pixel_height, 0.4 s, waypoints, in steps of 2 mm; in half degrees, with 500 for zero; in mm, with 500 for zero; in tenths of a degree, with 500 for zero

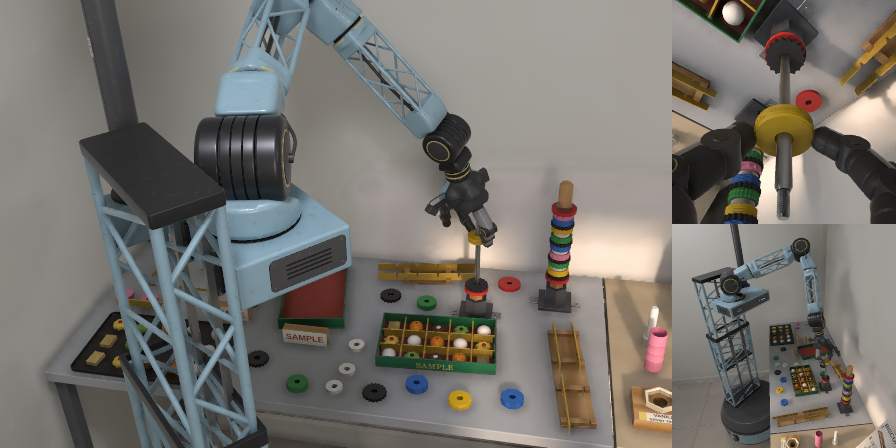R 276 1006 1611, 29 95 14, -43 -1 91, 42, tips 0 -34 176, 30 95 176, 0 32 178, -30 95 177. Base. Camera 2009, -3 51 86, 100 6 0

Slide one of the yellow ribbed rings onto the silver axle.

R475254469509500480485t500507498i500500500m500487497r500500500
